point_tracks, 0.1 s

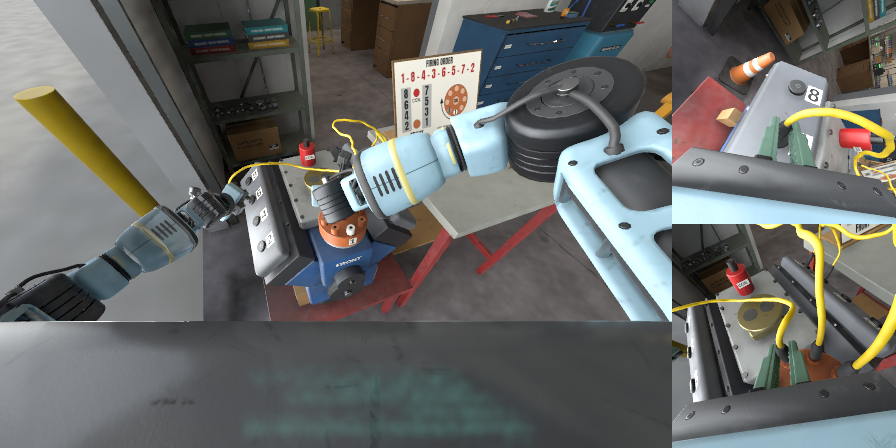R 1 -88 623, 1 -21 98, 100 -1 -1, 14. L -322 -97 773, 5 -30 95, 62 -74 -26, 15. Base. Head 0 52. Camera 1416, 0 -62 -79
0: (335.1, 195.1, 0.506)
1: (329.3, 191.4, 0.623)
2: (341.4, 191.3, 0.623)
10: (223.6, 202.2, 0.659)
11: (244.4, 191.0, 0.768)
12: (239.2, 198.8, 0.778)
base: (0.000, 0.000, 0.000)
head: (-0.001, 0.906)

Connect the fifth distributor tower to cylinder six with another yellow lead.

0: (335.2, 197.4, 0.511)
1: (331.8, 193.6, 0.628)
2: (338.9, 193.5, 0.628)
10: (226.0, 203.0, 0.664)
11: (245.4, 193.6, 0.776)
12: (242.4, 198.1, 0.781)
